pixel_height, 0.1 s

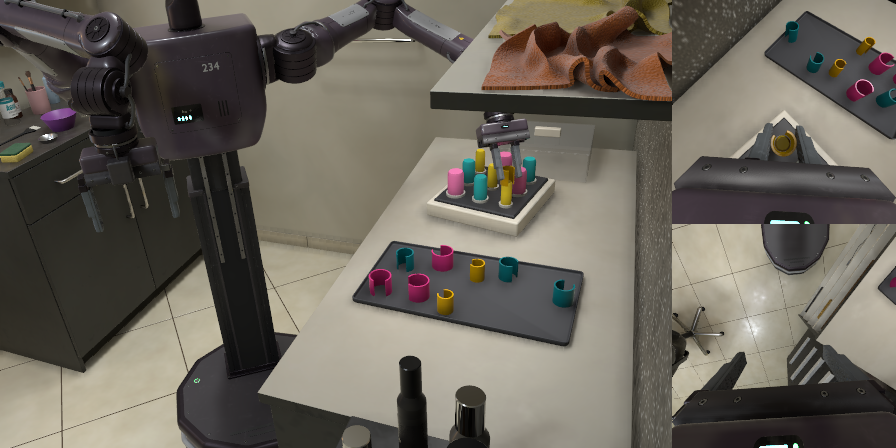R -363 452 875, 0 100 0, 97 0 24, 110. L 348 644 1309, 7 82 -57, -99 0 -12, 32. Base. Camera 780, -4 49 87, 100 9 0

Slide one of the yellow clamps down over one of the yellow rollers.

R136215328500500500500 L508185105500500500498
